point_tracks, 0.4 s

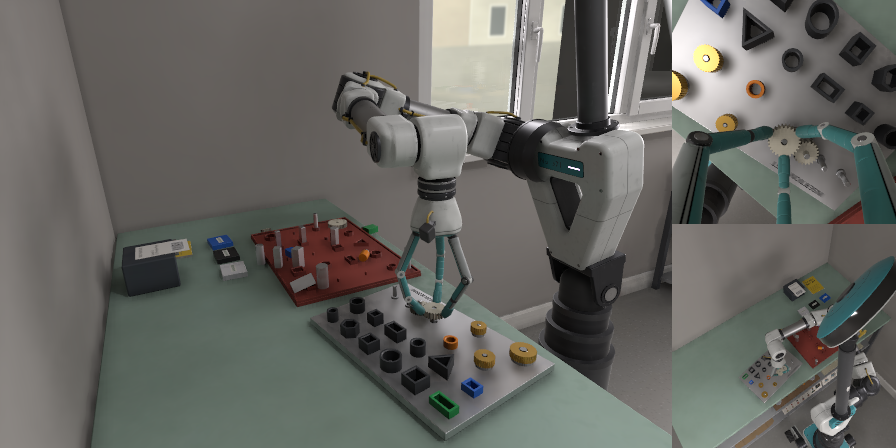R 173 145 790, 6 94 34, -63 -23 74, 33, tips 0 -22 199, 20 12 199, -21 12 199. Base. Camera 1301, -5 -94 -34
0: (434.6, 242.5, 0.749)
1: (445.9, 311.4, 0.770)
2: (421.7, 300.3, 0.809)
3: (0.000, -0.022, 0.199)
4: (0.020, 0.012, 0.199)
5: (-0.021, 0.012, 0.199)
base: (0.000, 0.000, 0.000)

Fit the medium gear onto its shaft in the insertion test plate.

0: (434.0, 249.0, 0.753)
1: (441.8, 315.8, 0.779)
2: (424.5, 307.6, 0.808)
3: (0.000, -0.016, 0.197)
4: (0.010, 0.007, 0.196)
5: (-0.011, 0.006, 0.196)
